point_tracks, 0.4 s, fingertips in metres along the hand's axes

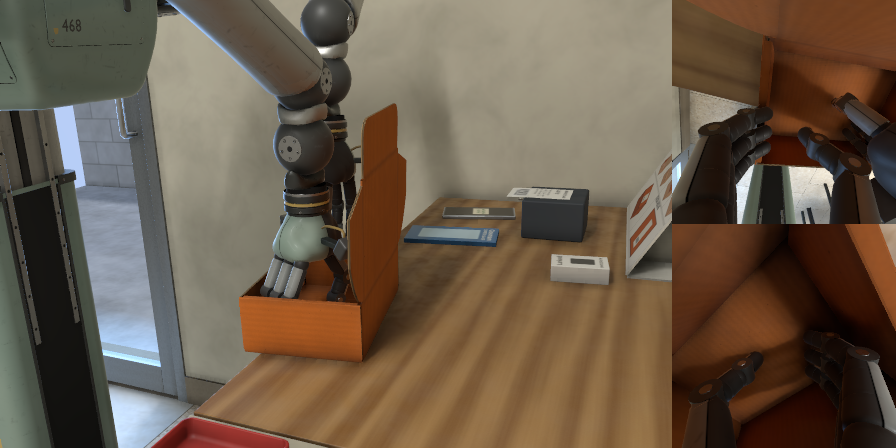R -31 124 859, 4 96 27, -78 20 -59, 47, tips 0 -33 144, 23 30 146, 0 31 146, -23 32 146. L -6 20 955, 4 98 21, -21 21 -95, 29, tips 0 25 145, 23 -21 146, 0 -22 146, -23 -23 146. Base. Camera 1135, -5 -96 -28
0: (307.6, 229.4, 0.827)
1: (331.5, 307.0, 0.879)
2: (292.1, 321.0, 0.840)
3 thumb: (0.000, -0.033, 0.144)
4 index: (0.023, 0.030, 0.146)
5 middle: (0.000, 0.031, 0.146)
6 ring: (-0.023, 0.032, 0.146)
10: (327.4, 157.1, 0.930)
11: (327.4, 240.0, 0.932)
12: (334.5, 232.4, 0.979)
13 thumb: (0.000, 0.025, 0.145)
14 index: (0.023, -0.021, 0.146)
15 middle: (0.000, -0.022, 0.146)
16 ring: (-0.023, -0.023, 0.146)
base: (0.000, 0.000, 0.000)

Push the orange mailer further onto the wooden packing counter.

0: (331.8, 235.2, 0.820)
1: (356.4, 313.4, 0.870)
2: (314.6, 327.0, 0.834)
3 thumb: (0.000, -0.035, 0.144)
4 index: (0.023, 0.032, 0.147)
5 middle: (0.000, 0.031, 0.147)
6 ring: (-0.023, 0.031, 0.147)
10: (357.3, 160.1, 0.926)
11: (354.0, 243.8, 0.924)
12: (363.2, 235.6, 0.976)
14 index: (0.023, -0.027, 0.148)
15 middle: (0.000, -0.028, 0.148)
16 ring: (-0.023, -0.027, 0.148)
